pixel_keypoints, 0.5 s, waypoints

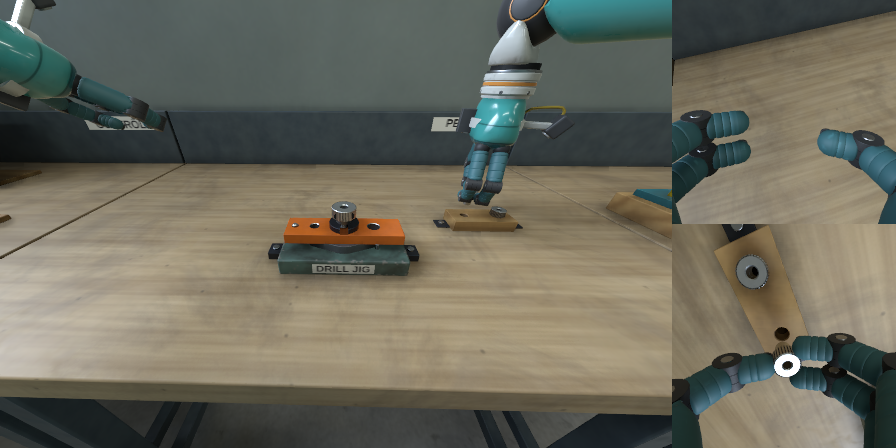R 221 -43 375, -1 85 53, -34 50 -80, 9, tips 0 -14 128, 12 14 130, -12 11 130. L -283 -147 325, 21 7 97, 94 25 -22, 45, tips 0 32 129, 12 -31 130, -12 -30 130. Base. Head 0 32. Camera 1065, 0 -85 -53

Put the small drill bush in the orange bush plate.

R605271296583420330584427340t500503499i500494498m500495499 L171251503323355500288344503t500501500i500500500m500501500 B500500500 E500499
